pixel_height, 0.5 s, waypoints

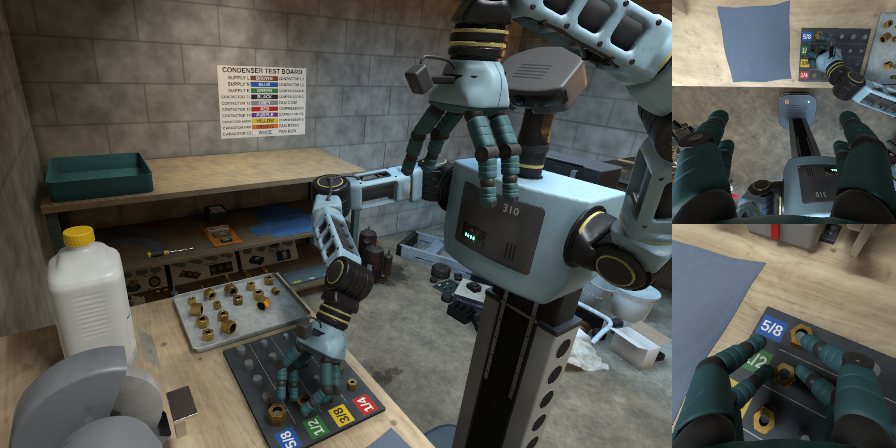R -36 538 515, -35 77 -53, -83 0 55, 34, tips 19 -26 131, 19 25 131, -19 20 131, -19 -20 130. L 152 129 477, 0 100 0, -52 0 86, 112, tips 19 66 131, 19 -66 131, -19 -66 131, -19 66 131. Base. Camera 581, 2 38 92, 100 -5 0

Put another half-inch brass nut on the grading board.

R269361073500487500502t500499500i500501500m500505500r500495501 L455176452 B500500500
